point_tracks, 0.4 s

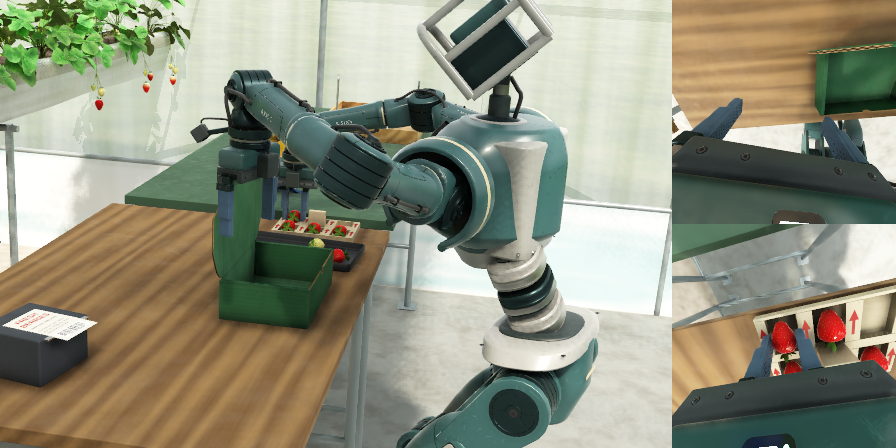R -99 -22 2245, -6 96 28, 99 10 -14, 32. L -141 -7 1512, -5 96 28, 48 -22 85, 110. Base. Camera 643, 5 -96 -28
0: (295.5, 164.6, 2.211)
1: (282.5, 212.8, 2.248)
2: (304.0, 214.9, 2.241)
10: (249.1, 145.3, 1.478)
11: (268.6, 210.3, 1.567)
12: (223.5, 228.2, 1.457)
base: (0.000, 0.000, 0.000)

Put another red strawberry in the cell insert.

0: (295.4, 164.7, 2.210)
1: (280.0, 212.6, 2.248)
2: (306.4, 215.2, 2.240)
10: (249.1, 145.3, 1.478)
11: (268.6, 210.3, 1.567)
12: (223.5, 228.1, 1.457)
